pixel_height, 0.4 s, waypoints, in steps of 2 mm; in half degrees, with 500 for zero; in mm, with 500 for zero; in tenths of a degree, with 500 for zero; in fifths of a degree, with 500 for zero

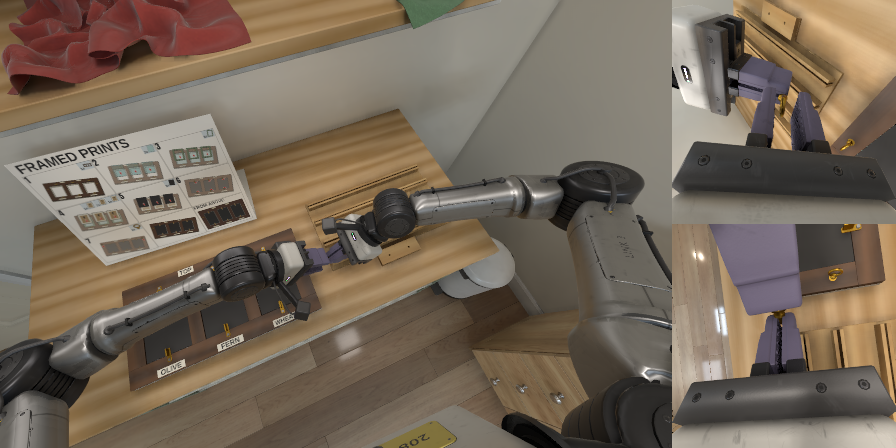R -3 569 174, -65 71 -28, -39 0 92, 3. L -39 547 157, 74 60 31, -53 80 -29, 20. Base. Head -20 66. Camera 1522, 0 91 41, 100 0 0

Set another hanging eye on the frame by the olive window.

R334255476500501499498 L318259487500500500480 B500501500
